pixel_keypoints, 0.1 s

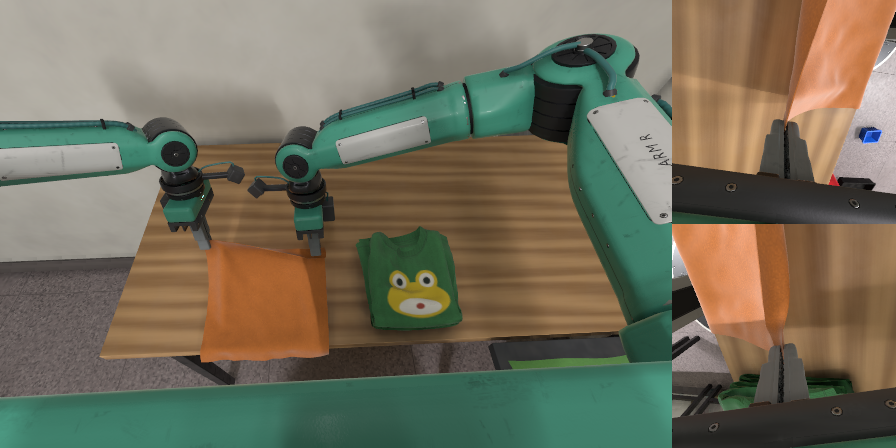R -41 49 647, 7 77 63, -5 -63 77, 2. L -262 36 641, 2 78 63, 4 63 -78, 2. Base. Head -3 54. Camera 1422, 0 -58 -81

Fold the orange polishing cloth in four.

R471451519479525526479517518 L354439518371515527373508518 B500500500
